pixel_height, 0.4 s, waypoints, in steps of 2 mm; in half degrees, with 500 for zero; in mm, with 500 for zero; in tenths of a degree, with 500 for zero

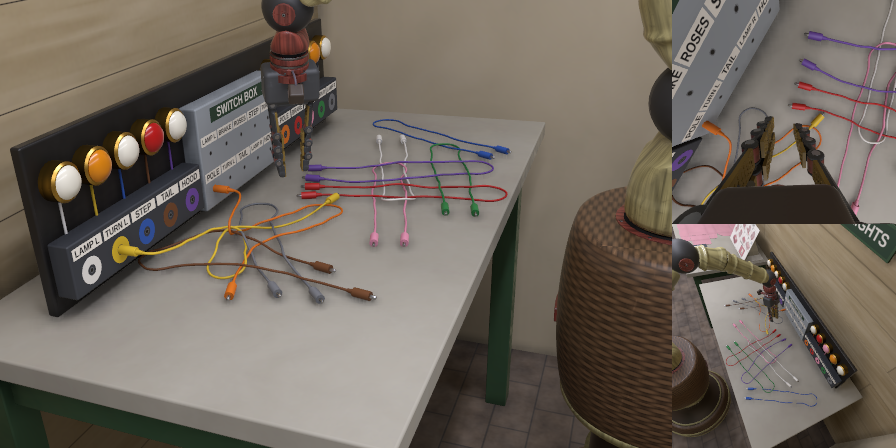R -97 438 1241, -5 98 18, 98 1 21, 29. Base. Camera 1331, -2 42 91, 100 4 0

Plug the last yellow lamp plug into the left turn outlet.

R320158443496563500500 B500500500
